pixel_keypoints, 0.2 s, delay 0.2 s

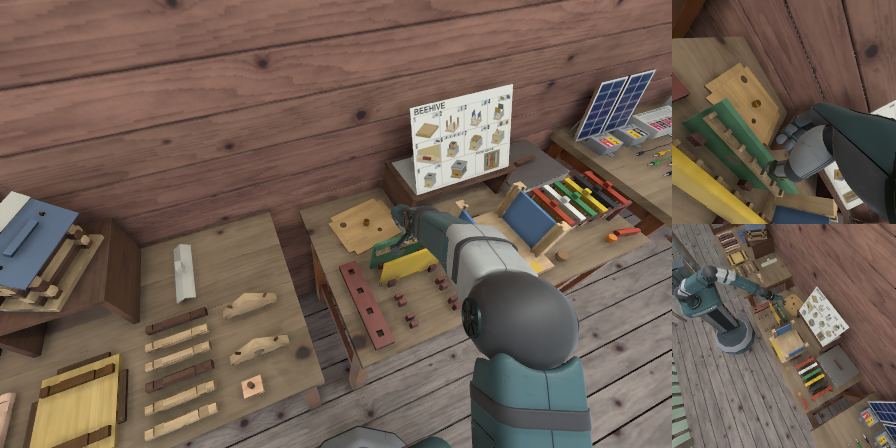R 207 18 878, 31 47 82, -37 -74 56, 30, tips 15 24 125, 21 69 125, 4 69 125. Base. Head 70 53. Camera 873, 0 -61 -80

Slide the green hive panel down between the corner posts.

R561488530571527525562505529t500500500i500501501m500500500 B500500500
